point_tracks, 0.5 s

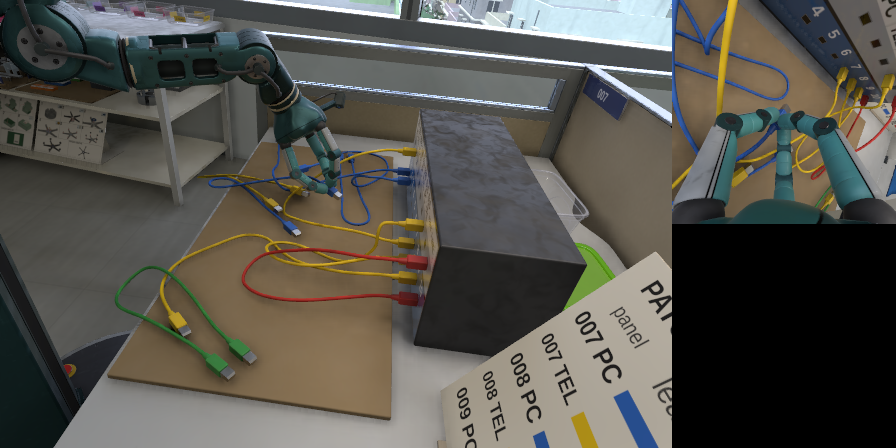R -12 -76 749, 46 87 19, -12 28 -95, 4, tips 0 -15 152, 1 0 148, -13 8 152. Base. Camera 442, 7 -82 -57
0: (296.5, 120.1, 0.726)
1: (329.2, 179.9, 0.761)
2: (327.4, 182.3, 0.737)
3: (0.000, -0.015, 0.152)
4: (0.001, 0.000, 0.148)
5: (-0.013, 0.008, 0.152)
base: (0.000, 0.000, 0.000)

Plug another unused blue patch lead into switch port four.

0: (326.3, 127.5, 0.707)
1: (367.1, 179.8, 0.753)
2: (370.0, 181.4, 0.734)
3: (0.000, -0.008, 0.149)
4: (-0.001, -0.001, 0.147)
5: (-0.004, 0.003, 0.147)
